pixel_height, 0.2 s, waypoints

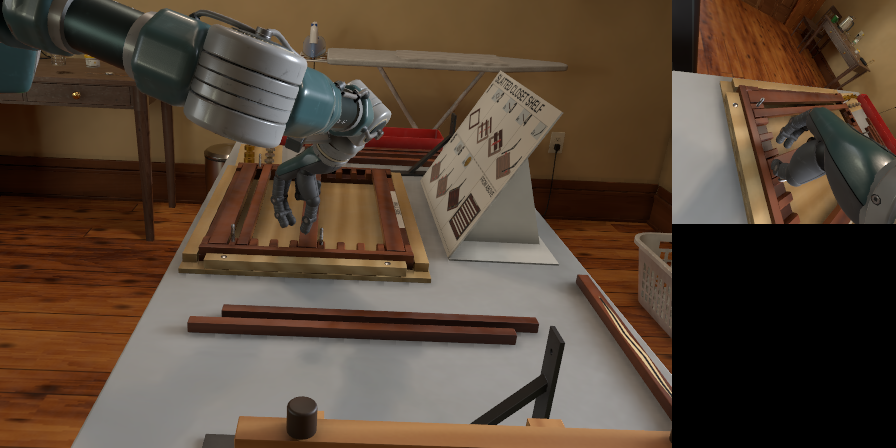R -45 389 956, 0 100 0, -72 0 70, 24, tips 15 28 124, 23 67 126, 7 67 125, -10 40 64, -21 39 59. Base. Camera 464, 2 38 93, 100 -5 0

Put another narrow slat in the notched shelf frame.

R325260064500550500499t500500500i500500500m500500500r500500502l500500500 B500500500
